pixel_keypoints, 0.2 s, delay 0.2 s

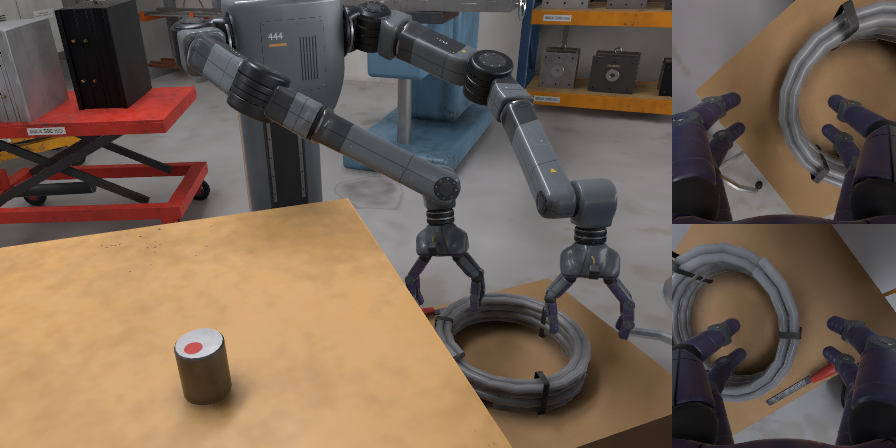R 245 173 1272, 10 98 17, -93 3 38, 109, tips 22 -65 176, 22 64 176, -22 64 176, -22 -64 176. L 521 209 1186, 6 98 21, -94 -1 33, 110, tips 22 65 176, 22 -65 176, -22 -65 176, -22 64 176. Camera 1276, -4 -89 -46

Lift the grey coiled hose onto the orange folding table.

R604546507634624508581622505t500510500i500493500m500493500r500508500 L748576507716654505778661507t500491500i500508500m500507500r500493500
